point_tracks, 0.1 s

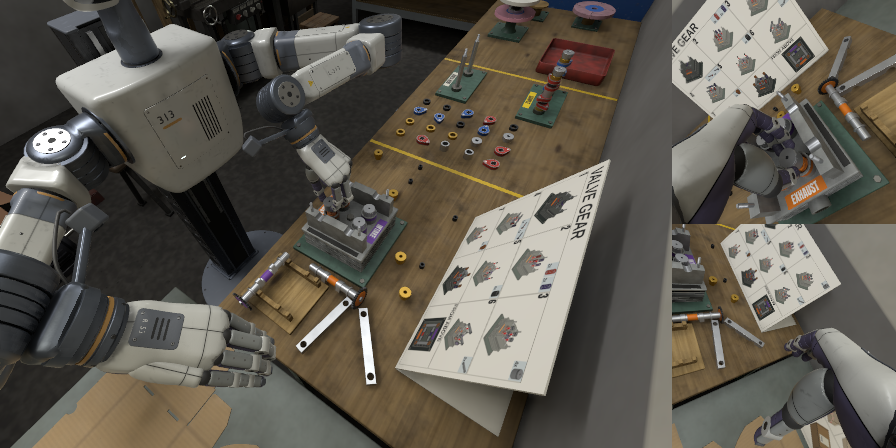R -145 157 400, 6 59 80, 100 -8 -1, 96, tips 15 -12 123, 21 106 124, 4 106 125, -13 107 122, -28 104 102. L -14 -50 687, 6 59 80, -80 -46 40, 20, tips 15 -29 124, 24 -64 126, 6 -63 125, -10 -42 58, -22 -41 52. Camera 657, -6 -59 -80
0: (174.3, 313.1, 0.303)
1: (172.7, 352.0, 0.400)
2: (265.0, 345.0, 0.399)
3: (0.015, -0.012, 0.123)
4: (0.021, 0.106, 0.124)
5: (0.004, 0.106, 0.125)
6: (-0.013, 0.107, 0.122)
7: (-0.028, 0.104, 0.102)
10: (323.7, 157.1, 0.590)
11: (321.5, 195.6, 0.694)
12: (336.0, 203.5, 0.679)
13: (0.015, -0.029, 0.124)
14: (0.024, -0.064, 0.126)
15: (0.006, -0.063, 0.125)
16: (-0.010, -0.042, 0.058)
17: (-0.022, -0.041, 0.052)

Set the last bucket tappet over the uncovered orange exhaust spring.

0: (174.3, 313.5, 0.303)
1: (172.7, 352.3, 0.400)
2: (264.9, 345.3, 0.399)
10: (324.0, 157.5, 0.592)
11: (324.4, 197.5, 0.693)
12: (333.4, 202.4, 0.683)
13: (0.016, -0.037, 0.122)
14: (0.023, -0.059, 0.125)
15: (0.006, -0.060, 0.124)
17: (-0.021, -0.041, 0.052)
